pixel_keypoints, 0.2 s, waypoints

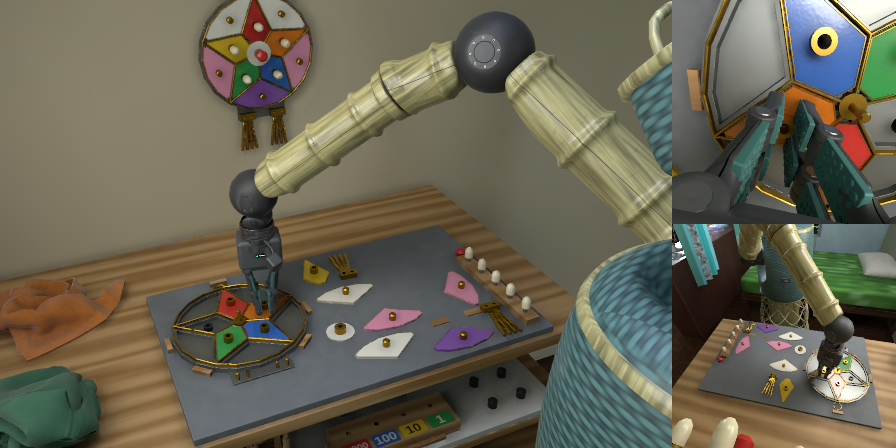R -139 147 1370, 3 88 48, -98 12 -16, 12. Camera 1626, -3 -87 -49

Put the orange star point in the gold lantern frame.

R423535501433614500423615502
